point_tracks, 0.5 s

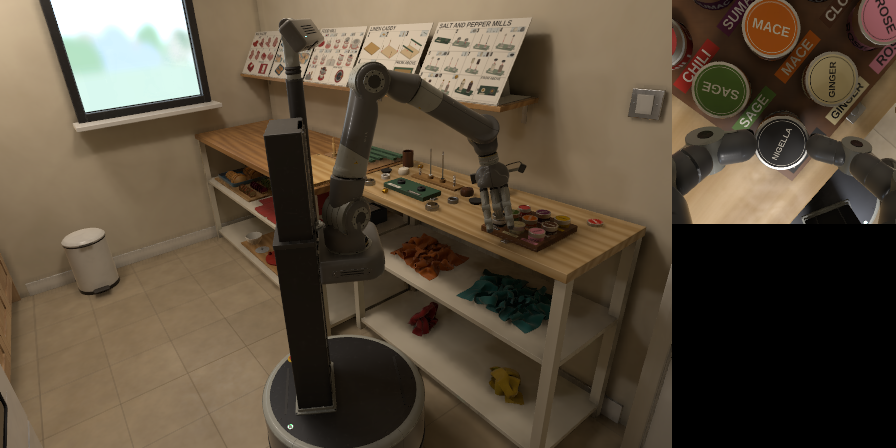R 533 -31 1439, 29 92 27, -34 36 -87, 38, tips 0 -33 159, 30 100 174, 0 28 161, -30 99 174. Base. Camera 675, -8 -90 -42
0: (492.0, 178.7, 1.407)
1: (499.5, 210.6, 1.464)
2: (499.2, 216.7, 1.414)
3: (0.000, -0.033, 0.159)
4: (0.030, 0.100, 0.174)
5: (0.000, 0.028, 0.161)
6: (-0.030, 0.099, 0.174)
base: (0.000, 0.000, 0.000)

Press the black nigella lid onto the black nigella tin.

0: (491.9, 183.4, 1.412)
1: (499.4, 215.8, 1.463)
2: (499.2, 220.5, 1.426)
3: (0.000, -0.012, 0.148)
4: (0.030, 0.103, 0.173)
5: (0.000, -0.005, 0.142)
6: (-0.030, 0.102, 0.173)
